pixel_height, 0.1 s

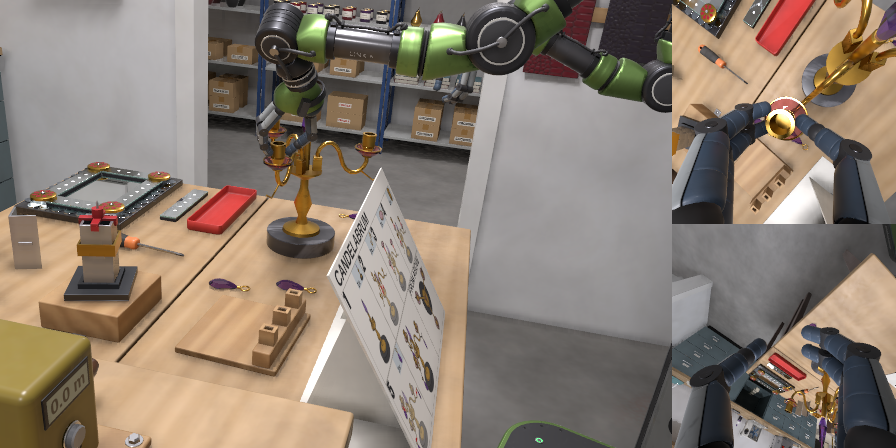R 288 287 1531, -36 91 19, 43 34 -83, 38, tips 0 -28 146, 12 27 146, -12 27 146. L -77 347 1151, -29 91 29, 92 18 34, 26, tips 0 21 145, 12 -22 147, -12 -21 147. Base. Camera 602, 3 39 92, 100 -9 0

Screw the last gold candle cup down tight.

R444090315500500500499t500501500i500500500m500500500 L280145256500436498503t500500500i500498500m500499500 B500500500
